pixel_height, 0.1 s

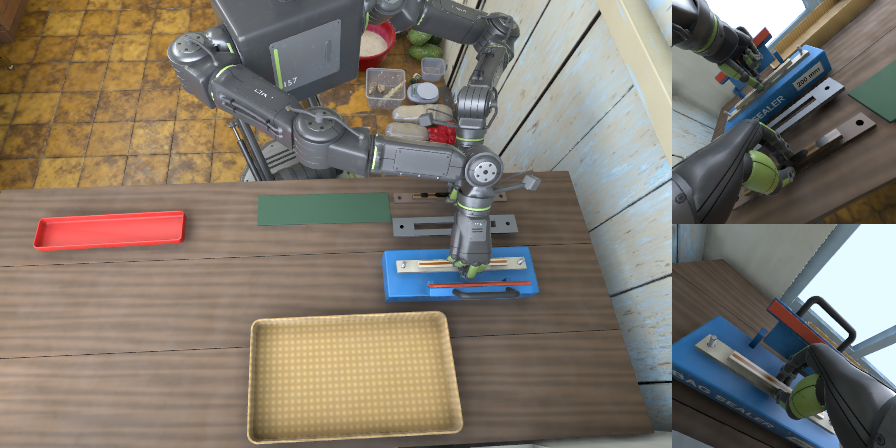R 281 791 264, -2 100 -7, 3 -7 -100, 8, tips 15 37 123, 21 60 125, 7 60 124, -10 42 56, -22 42 51. L 291 846 453, 0 100 -7, -4 7 100, 9, tips 15 -35 124, 23 -58 126, 6 -59 125, -10 -43 55, -22 -42 51. Base. Camera 869, 1 92 40, 100 -1 0

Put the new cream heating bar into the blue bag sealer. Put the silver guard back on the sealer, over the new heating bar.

R463260075500500500492t503532483i499483493m498485492r500500500l500500500 L451193023500500500491t502482494i499510496m500508497r500500500l501501501 B500500500
